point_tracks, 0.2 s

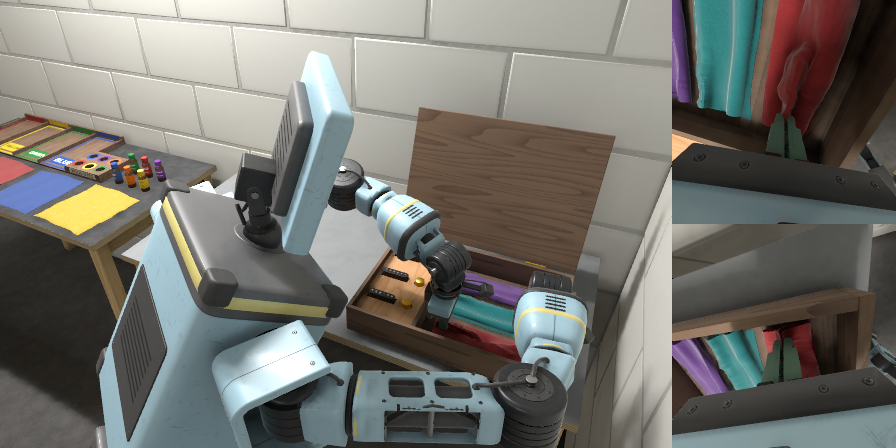R 429 280 1063, 11 73 68, -45 64 -62, 2. L 255 232 1140, 11 73 67, -45 64 -62, 2. Base. Camera 891, -3 -83 -56
0: (539.8, 317.8, 0.982)
1: (531.0, 346.0, 1.070)
2: (528.9, 354.2, 1.057)
10: (445.2, 288.4, 1.060)
11: (441.5, 324.7, 1.133)
12: (444.4, 317.5, 1.147)
base: (0.000, 0.000, 0.000)

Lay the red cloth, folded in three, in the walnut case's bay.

0: (540.1, 317.2, 0.988)
1: (531.7, 343.5, 1.078)
2: (529.8, 351.0, 1.067)
10: (445.6, 287.8, 1.066)
11: (443.0, 321.6, 1.144)
12: (445.6, 314.9, 1.156)
